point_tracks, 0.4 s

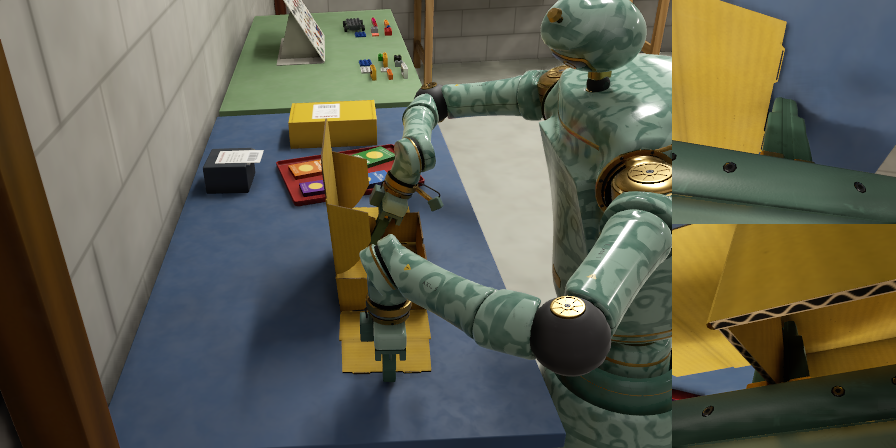R 83 29 1454, -36 80 47, -3 50 -87, 3. L 86 242 1094, 4 87 49, -2 49 -87, 0. Base. Camera 768, -5 -87 -50
0: (396.0, 190.2, 1.398)
1: (373.5, 233.6, 1.464)
2: (373.7, 238.9, 1.444)
10: (387.9, 312.5, 1.036)
11: (388.5, 376.3, 1.086)
12: (387.9, 367.9, 1.103)
base: (0.000, 0.000, 0.000)

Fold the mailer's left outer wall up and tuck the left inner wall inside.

0: (395.8, 194.1, 1.403)
1: (373.4, 237.0, 1.470)
2: (373.6, 242.5, 1.450)
10: (386.6, 304.8, 1.042)
11: (387.7, 369.3, 1.090)
12: (387.1, 360.9, 1.108)
